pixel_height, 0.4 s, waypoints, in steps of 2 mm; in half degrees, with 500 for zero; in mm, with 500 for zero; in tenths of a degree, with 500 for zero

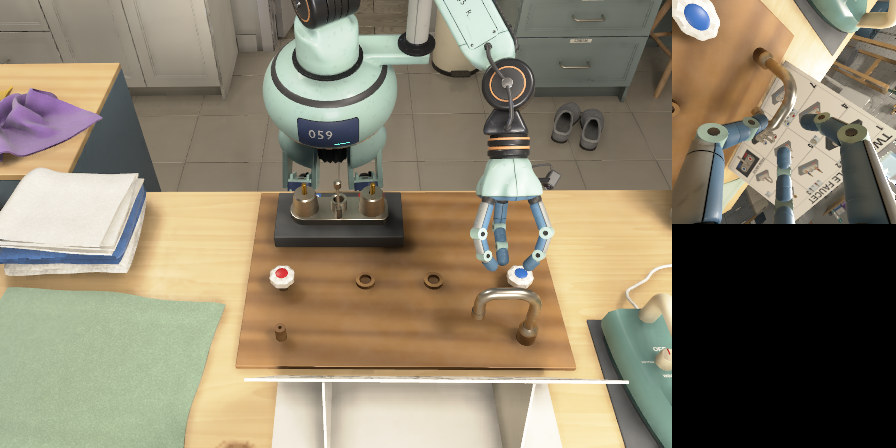R 236 706 585, 0 75 -66, -1 -66 -75, 44, tips 0 -30 147, 26 15 147, -26 15 146. Base. Camera 1738, -2 73 68, 100 3 0

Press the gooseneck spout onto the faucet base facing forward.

R509289499499502500501i500500500m500500500
